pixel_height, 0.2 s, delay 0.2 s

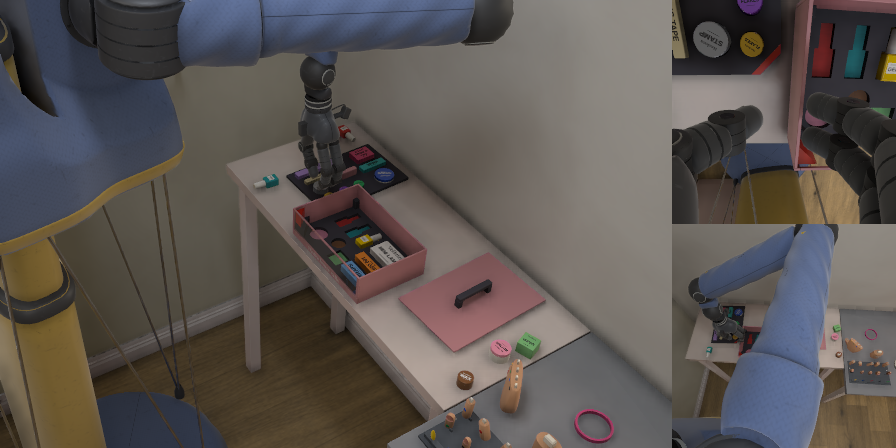R 14 1199 1557, 5 100 -8, 53 -9 -84, 33, tips 0 -29 177, 15 27 179, -15 26 178. Camera 1325, 3 65 76, 100 -4 0

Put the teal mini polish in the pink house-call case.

R286155123505502503501t500500500i500500500m500500500
